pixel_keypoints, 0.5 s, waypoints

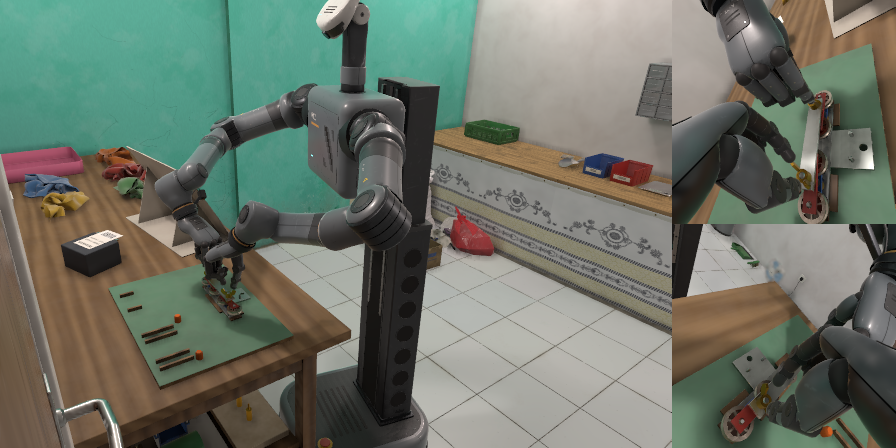R -336 106 1306, -4 92 40, 80 27 -53, 7, tips 17 30 124, 25 63 125, 6 44 74, -13 40 66. L -272 145 1222, -1 92 40, 94 15 -30, 7, tips 17 -30 124, 25 -63 125, 6 -44 74, -13 -41 67. Base. Camera 1511, 3 -92 -40

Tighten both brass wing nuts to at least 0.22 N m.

R373496500372559491379557508t500500500i500500500m500500500r500500500 L389520500396584508388588492t499499499i500500500m500500500r500500500
